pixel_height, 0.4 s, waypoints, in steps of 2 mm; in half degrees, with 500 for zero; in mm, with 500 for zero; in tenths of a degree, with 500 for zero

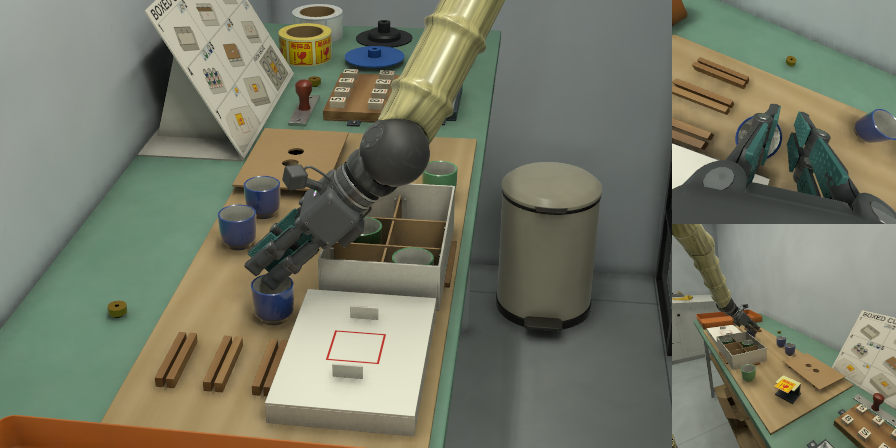R -106 736 1271, -71 70 5, 6 0 100, 22. Base. Camera 1614, -1 47 88, 100 3 0

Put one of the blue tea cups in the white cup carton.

R268262439500500500478 B500500500
